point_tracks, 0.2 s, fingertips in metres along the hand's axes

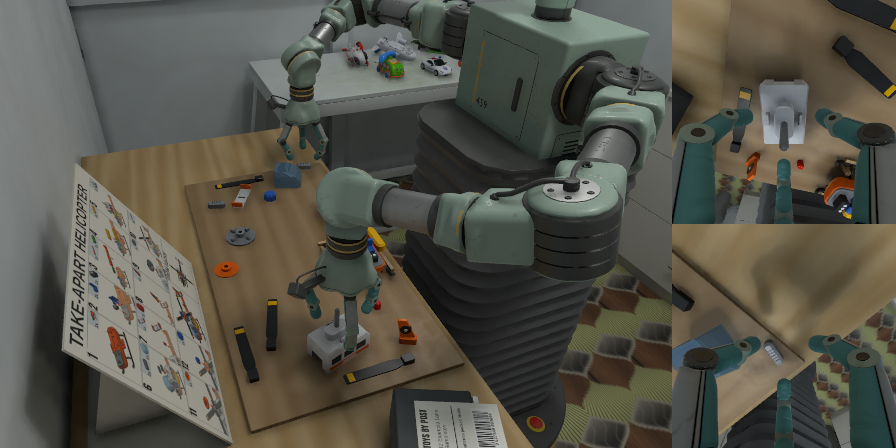R -87 -191 1354, -2 81 58, 83 -32 46, 63, tips 0 -38 146, 35 20 147, -34 20 146. L 13 155 833, -2 81 58, -93 -22 29, 79, tips 0 48 147, 41 -24 147, -41 -24 146. Base. Camera 686, 2 -81 -58
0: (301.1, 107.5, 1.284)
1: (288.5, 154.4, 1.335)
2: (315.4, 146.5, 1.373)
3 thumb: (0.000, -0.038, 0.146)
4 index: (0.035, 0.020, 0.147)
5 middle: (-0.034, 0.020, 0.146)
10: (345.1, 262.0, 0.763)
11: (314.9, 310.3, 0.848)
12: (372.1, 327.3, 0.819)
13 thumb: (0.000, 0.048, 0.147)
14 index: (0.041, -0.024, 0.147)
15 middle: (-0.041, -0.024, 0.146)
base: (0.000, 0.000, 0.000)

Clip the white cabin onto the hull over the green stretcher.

0: (301.1, 107.5, 1.284)
1: (289.9, 154.0, 1.337)
2: (314.1, 146.9, 1.371)
3 thumb: (0.000, -0.034, 0.145)
4 index: (0.029, 0.017, 0.146)
5 middle: (-0.028, 0.016, 0.145)
10: (344.7, 275.8, 0.779)
11: (314.9, 321.8, 0.863)
12: (371.4, 339.0, 0.835)
13 thumb: (0.000, 0.049, 0.147)
